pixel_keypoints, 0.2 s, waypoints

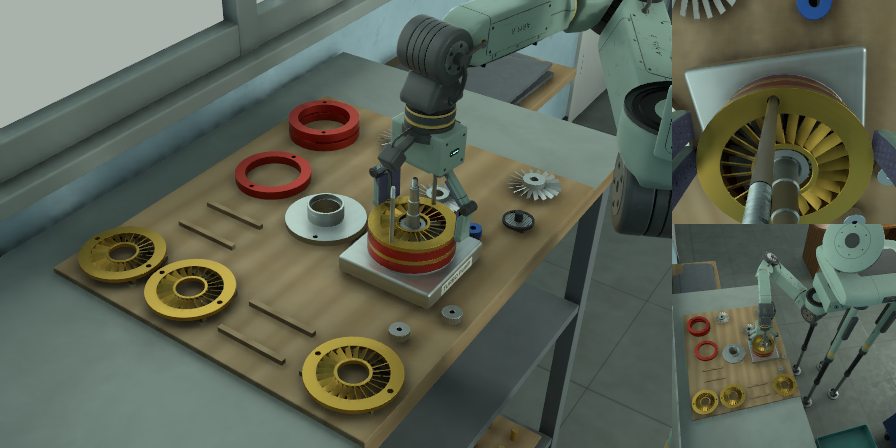R 117 -8 1206, 0 82 58, 72 41 -57, 117. Base. Camera 780, -1 -81 -59

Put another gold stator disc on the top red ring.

R590376500550463498621519503
